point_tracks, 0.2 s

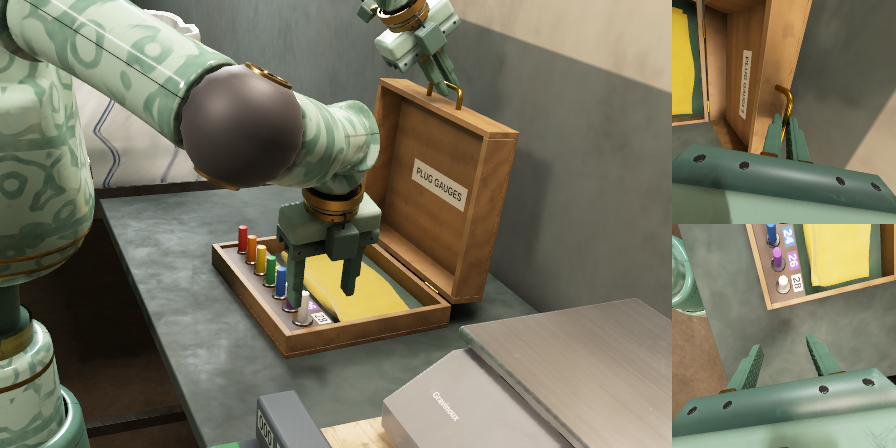R -17 80 1046, -10 82 56, 90 -17 40, 60. L 162 -206 1263, 50 65 57, 75 -65 10, 8. Base. Camera 1426, 7 -92 -39
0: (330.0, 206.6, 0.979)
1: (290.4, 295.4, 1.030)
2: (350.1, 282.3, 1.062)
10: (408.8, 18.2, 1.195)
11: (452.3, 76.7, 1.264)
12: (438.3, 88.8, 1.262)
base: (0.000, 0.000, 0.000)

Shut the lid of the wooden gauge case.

0: (329.4, 206.3, 0.979)
1: (289.9, 295.2, 1.030)
2: (349.6, 282.0, 1.062)
10: (388.4, 10.4, 1.176)
11: (426.1, 77.4, 1.245)
12: (412.0, 87.2, 1.240)
